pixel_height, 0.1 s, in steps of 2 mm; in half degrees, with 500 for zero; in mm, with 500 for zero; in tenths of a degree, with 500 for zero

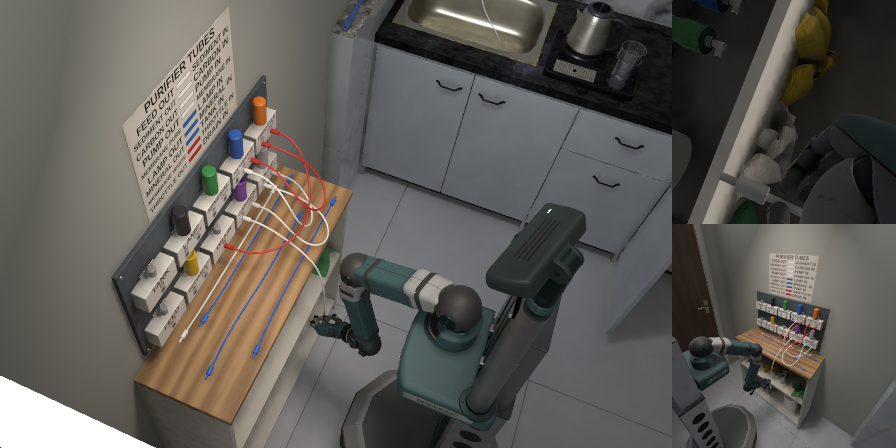R 80 2006 1093, -17 44 88, -98 0 -18, 4, tips 18 34 106, 18 61 108, 6 43 74. Base. Camera 2517, 5 80 60, 100 -6 0

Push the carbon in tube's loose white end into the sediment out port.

R323314256500501500501t500499500i500500501m500500501
